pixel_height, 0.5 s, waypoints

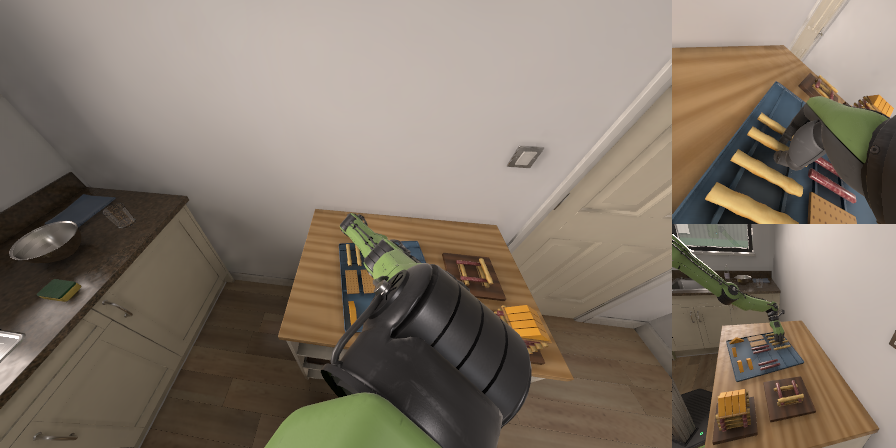R 174 767 570, 7 100 -1, 100 -7 4, 4, tips 15 33 124, 16 60 126, 7 45 67, -10 42 59. Base. Head -52 46. Camera 798, 0 72 69, 100 0 0

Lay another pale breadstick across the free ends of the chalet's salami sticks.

R377248053499501496496t501506499i501494498m500500500r500500500 B500500500 E505500
